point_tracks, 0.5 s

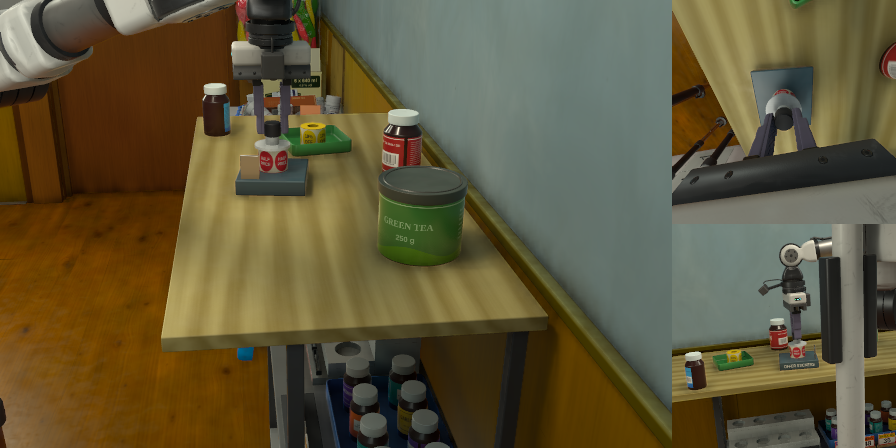R -96 -149 1126, -1 92 39, 99 -4 14, 24. Base. Camera 394, 1 -92 -39
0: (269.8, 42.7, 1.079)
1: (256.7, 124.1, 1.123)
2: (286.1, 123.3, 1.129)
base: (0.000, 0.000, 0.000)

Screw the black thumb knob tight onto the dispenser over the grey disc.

0: (269.8, 42.7, 1.079)
1: (252.7, 124.2, 1.122)
2: (290.1, 123.1, 1.130)
